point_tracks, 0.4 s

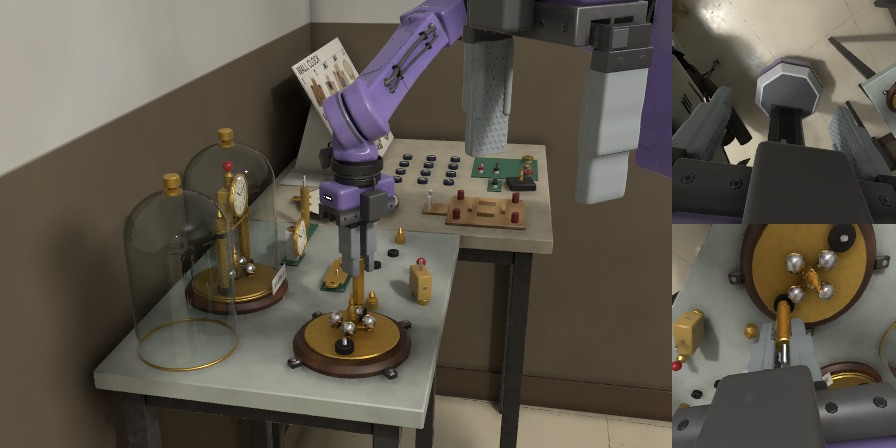R 31 55 1059, 2 93 36, -80 23 -55, 15. L 123 -42 464, 2 93 37, -44 -33 84, 94. Base. Camera 551, -2 -93 -37
0: (356.1, 180.2, 1.015)
1: (366.7, 259.1, 1.069)
2: (347.0, 265.6, 1.049)
10: (555.0, -54.7, 0.420)
11: (481.2, 133.3, 0.512)
12: (606.5, 180.7, 0.417)
base: (0.000, 0.000, 0.000)

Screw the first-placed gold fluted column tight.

0: (356.1, 178.4, 1.014)
1: (363.2, 259.4, 1.061)
2: (350.3, 262.2, 1.053)
10: (555.0, -54.6, 0.420)
11: (481.2, 133.4, 0.512)
12: (606.5, 180.9, 0.417)
